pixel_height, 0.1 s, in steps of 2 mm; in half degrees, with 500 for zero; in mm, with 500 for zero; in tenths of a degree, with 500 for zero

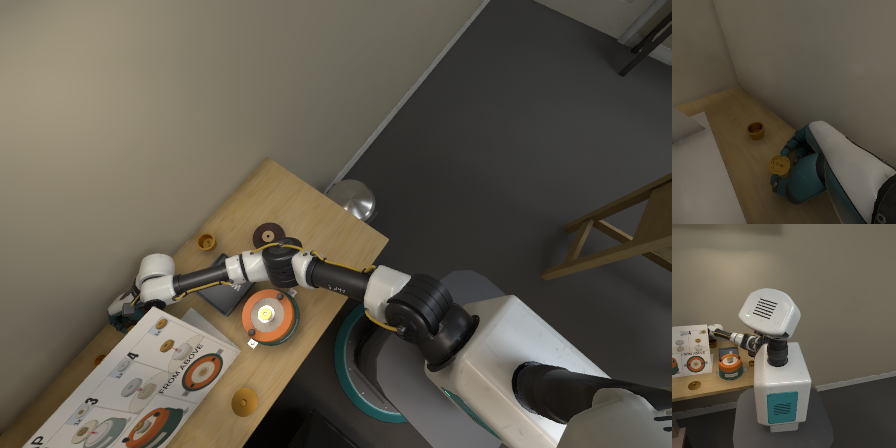R -528 908 30, -3 78 -63, -100 0 4, 16, tips 15 26 124, 16 70 125, 6 44 72, -10 41 64, -21 39 58. Base. Camera 1792, 2 94 35, 100 -2 0

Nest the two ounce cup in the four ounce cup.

R132329443500500500485t501511498i501489498m500500497r500500497l501501497 B500500500
